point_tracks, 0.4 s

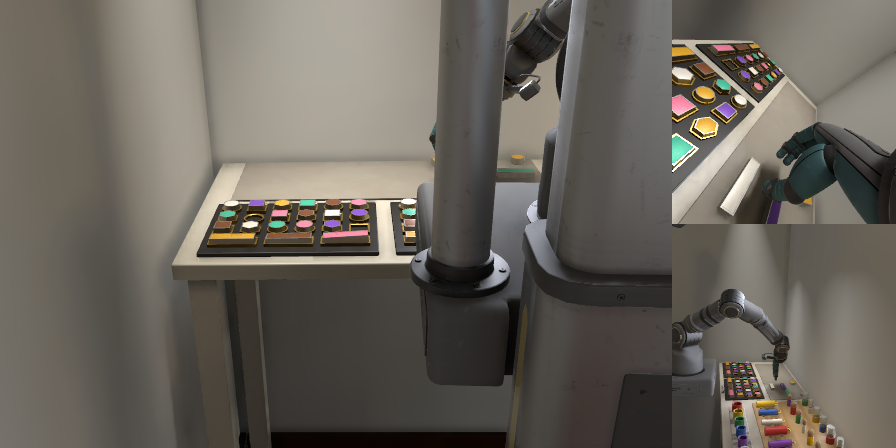R 200 -112 1123, 2 91 42, -99 -5 17, 32, tips 13 17 105, 17 61 106, 3 62 106. Base. Camera 430, -2 -91 -42
0: (461.8, 81.0, 1.073)
1: (474.2, 154.9, 1.119)
2: (441.8, 153.8, 1.128)
3: (0.013, 0.017, 0.105)
4: (0.017, 0.061, 0.106)
5: (0.003, 0.062, 0.106)
base: (0.000, 0.000, 0.000)

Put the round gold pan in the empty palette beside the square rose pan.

0: (510.6, 69.3, 1.141)
1: (520.2, 139.9, 1.185)
2: (489.4, 138.2, 1.197)
